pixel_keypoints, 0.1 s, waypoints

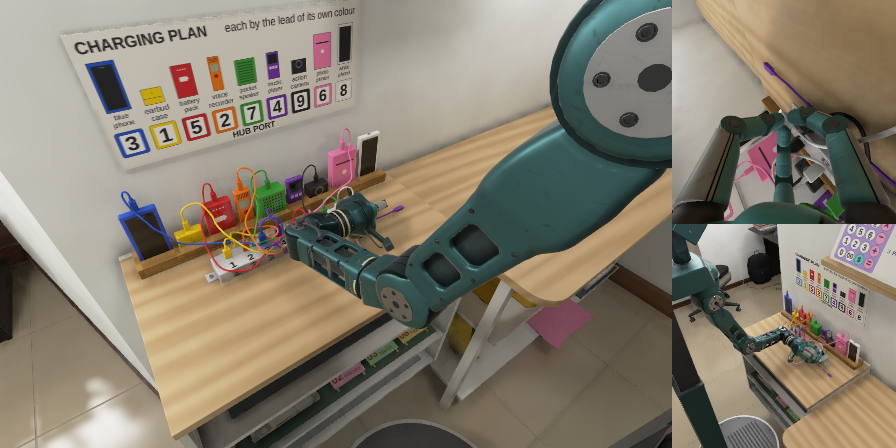R 80 -35 860, 35 -18 92, -85 35 40, 8, tips 0 -9 149, 12 7 152, -12 7 151. Base. Camera 592, 1 -74 -67

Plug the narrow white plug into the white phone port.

R517489500536475502528479498t500500501i494497497m506497497 B500500500
